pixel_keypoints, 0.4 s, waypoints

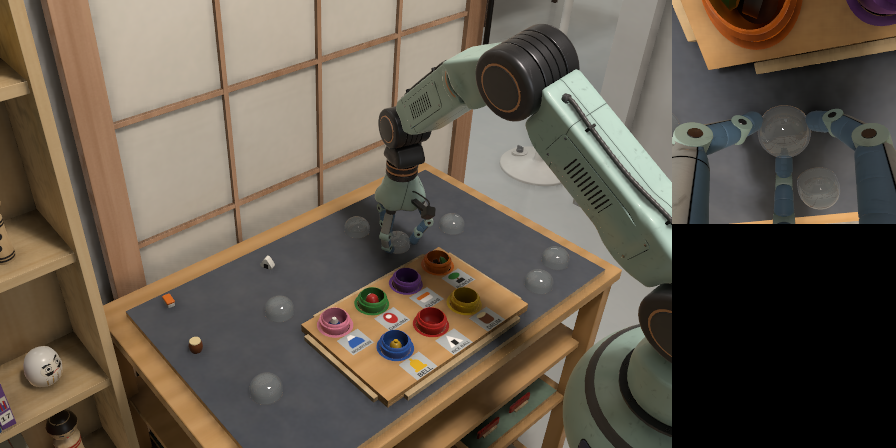R 122 28 1388, 0 81 58, -100 0 0, 45, tips 0 -31 146, 27 16 146, -25 15 146. Base. Camera 861, 0 -81 -58

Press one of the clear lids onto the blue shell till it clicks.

R564431488573508488548508489t500510497i487492495m514492494
